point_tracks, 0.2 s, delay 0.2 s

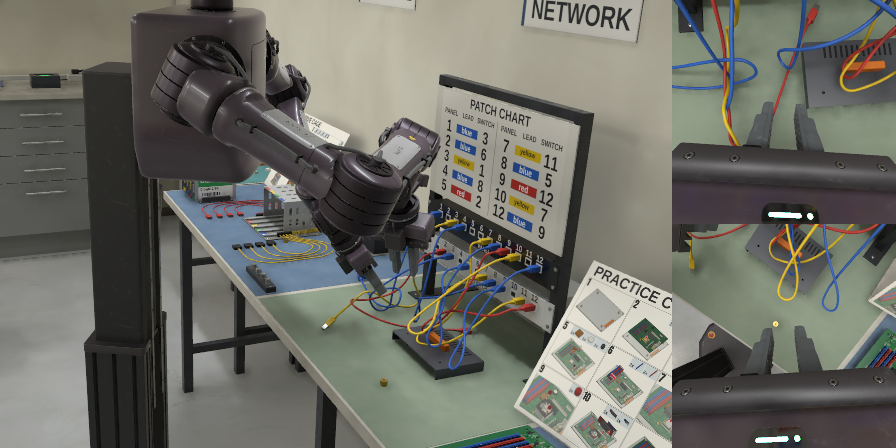R 130 81 1496, 12 78 61, 90 17 -39, 23. L 96 140 1795, 52 75 41, 25 32 -91, 23. Base. Camera 805, 4 -95 -31
0: (399.8, 215.6, 1.423)
1: (393.7, 263.8, 1.505)
2: (415.1, 268.1, 1.488)
10: (350.5, 245.7, 1.746)
11: (380.4, 289.1, 1.776)
12: (374.6, 281.7, 1.815)
base: (0.000, 0.000, 0.000)

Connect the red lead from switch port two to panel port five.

0: (399.8, 215.6, 1.423)
1: (393.7, 263.8, 1.505)
2: (415.1, 268.2, 1.488)
10: (362.2, 264.2, 1.774)
11: (391.9, 306.4, 1.803)
12: (386.1, 298.8, 1.842)
